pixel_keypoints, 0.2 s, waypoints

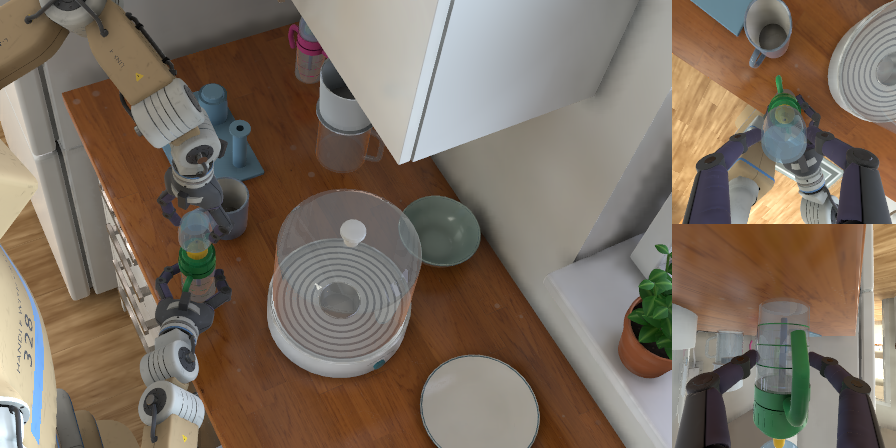R -236 83 1690, 6 -56 82, -99 -14 -2, 52, tips 0 -36 146, 0 32 147. L -223 5 1577, -10 54 84, 91 40 -15, 49, tips 0 33 146, 0 -32 146. Base. Camera 1537, 9 -55 -83

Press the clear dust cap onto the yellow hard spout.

R348639500378574500344568500t500518496i500474493 L358452514374525513346506512t500491498i500513497 B500500500
